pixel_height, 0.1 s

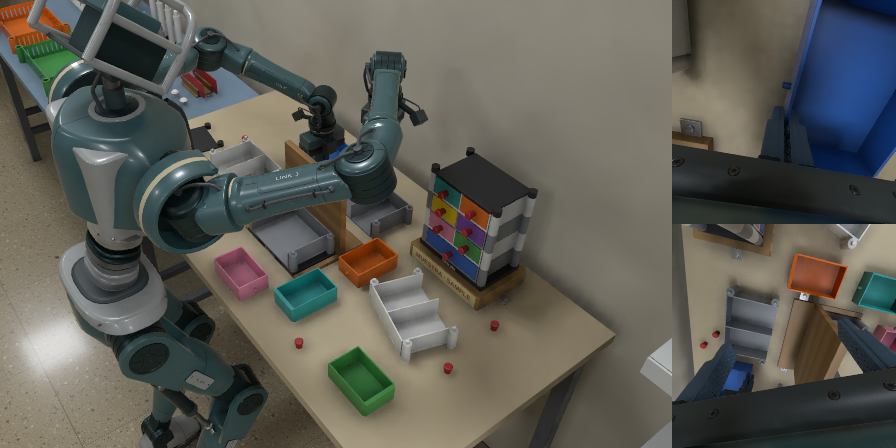R 110 830 1164, 0 100 0, -47 0 -88, 110. L -18 1061 1425, 0 100 0, 82 0 58, 2. Base. Camera 1088, 1 66 75, 100 -2 0

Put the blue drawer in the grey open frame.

R380156257 L321168030500500500498
